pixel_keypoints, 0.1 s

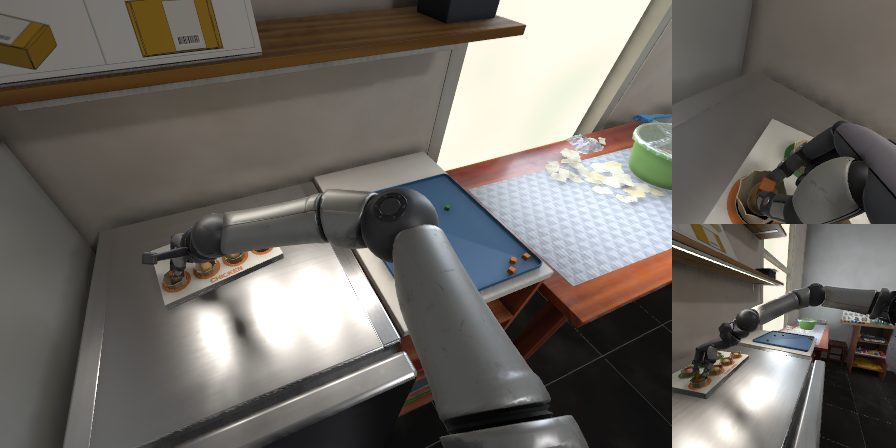R -322 93 638, -44 78 45, -46 -63 63, 4, tips 13 27 104, 13 49 105, 5 37 59, -8 34 52. Base. Camera 563, 0 -71 -71

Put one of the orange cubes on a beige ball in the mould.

R353498500340575497338560503t500498500i500502500m500500500r500500500 B500500500
